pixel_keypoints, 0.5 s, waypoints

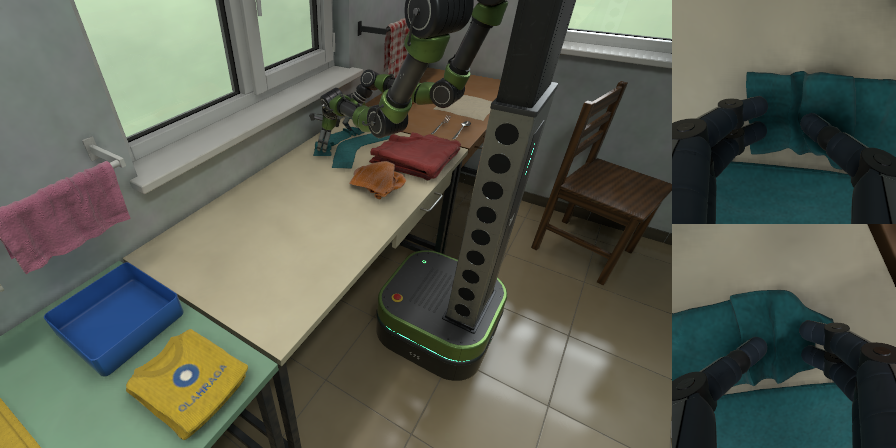R 85 -447 1854, -1 59 81, 88 -38 28, 27, tips 0 -23 146, 12 21 147, -12 22 147. L -54 -331 1714, -24 79 56, 18 -54 83, 27, tips 0 22 145, 12 -21 147, -12 -21 147. Base. Camera 979, -3 -78 -62

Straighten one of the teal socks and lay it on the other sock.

R518320499511356495523351498t500490500i500510500m500510500 L492341500489376504485385496t500510500i500490500m500490500 B500500500
